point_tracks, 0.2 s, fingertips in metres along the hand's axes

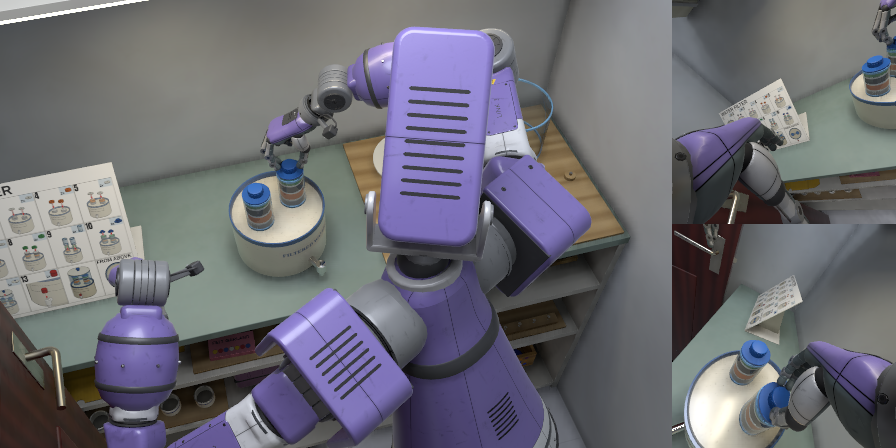R -100 -129 1477, 4 62 78, -99 -6 9, 33, tips 15 24 124, 23 71 125, 7 72 125, -10 40 65. L -326 136 1220, 2 63 78, 60 61 -51, 96, tips 15 13 123, 21 -106 124, 4 -106 125, -13 -107 122. Base. Camera 1307, -3 -63 -78
0: (282.2, 119.9, 1.383)
1: (300.0, 162.5, 1.474)
2: (275.4, 161.3, 1.479)
3 thumb: (0.015, 0.024, 0.124)
4 index: (0.023, 0.071, 0.125)
5 middle: (0.007, 0.072, 0.125)
6 ring: (-0.010, 0.040, 0.065)
10: (131.5, 260.6, 1.127)
11: (164.2, 323.8, 1.190)
12: (133.5, 279.2, 1.250)
13 thumb: (0.015, 0.013, 0.123)
14 index: (0.021, -0.106, 0.124)
15 middle: (0.004, -0.106, 0.125)
16 ring: (-0.013, -0.107, 0.122)
base: (0.000, 0.000, 0.000)

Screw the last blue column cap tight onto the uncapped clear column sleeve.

0: (282.0, 120.2, 1.385)
1: (299.8, 159.6, 1.481)
2: (275.1, 164.4, 1.475)
3 thumb: (0.015, 0.022, 0.124)
5 middle: (0.007, 0.072, 0.124)
6 ring: (-0.010, 0.040, 0.066)
10: (131.5, 260.6, 1.127)
11: (164.2, 323.8, 1.190)
12: (133.5, 279.1, 1.250)
